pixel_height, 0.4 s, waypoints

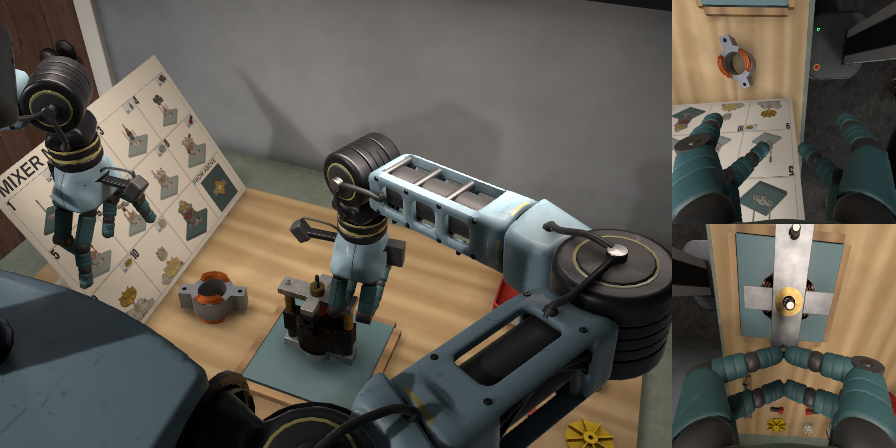R 24 636 597, 0 100 0, 31 0 95, 0, tips 19 -8 109, 19 8 109, -19 6 108, -19 -6 108. L -314 569 654, 1 100 -1, -39 0 -92, 112, tips 19 64 132, 19 -71 129, -19 -24 131, -19 24 131. Base. Camera 780, -1 64 77, 100 1 0

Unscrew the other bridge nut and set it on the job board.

R359297144501402500499t500505496i500491495m500493496r500507495 L106242211t500500500i500500500m500500501r500500500 B500500500
